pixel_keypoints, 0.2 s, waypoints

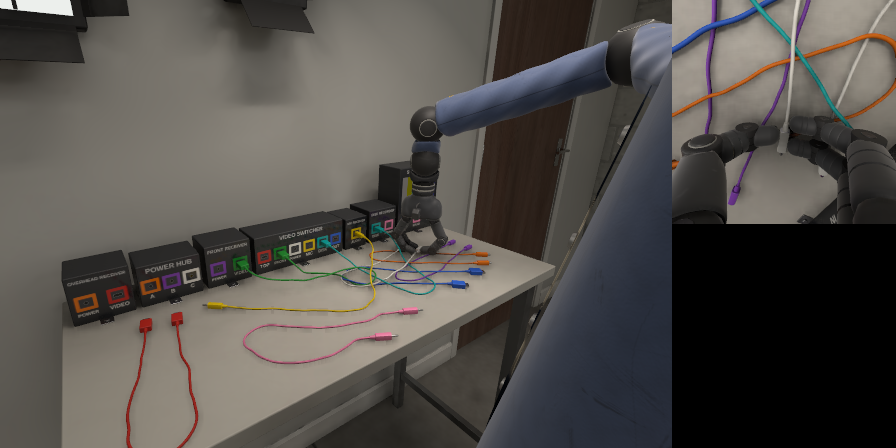R 237 81 1044, 1 93 37, -89 -16 44, 10, tips 0 -17 159, 15 16 160, -15 15 161. Base. Camera 423, 0 -95 -33

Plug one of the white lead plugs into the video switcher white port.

R584482500585542502577540498t500503500i500495500m500499499 B500500500
